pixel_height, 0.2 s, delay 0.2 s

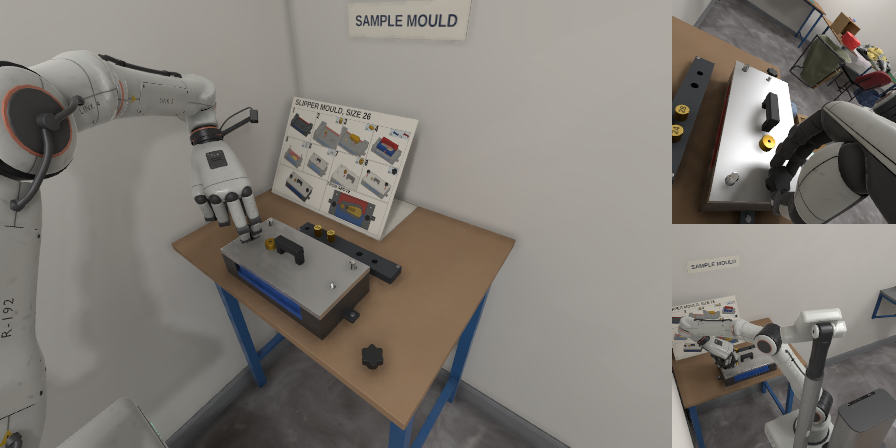R -227 423 579, 1 100 -2, 43 -2 -90, 24, tips 14 43 176, 34 88 178, 9 88 178, -14 61 79, -31 60 72. Base. Camera 525, -4 59 81, 100 6 0

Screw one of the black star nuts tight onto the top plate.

R246227101500498500499t501499500i500501500m500500500r500500500l501499500 B500500500
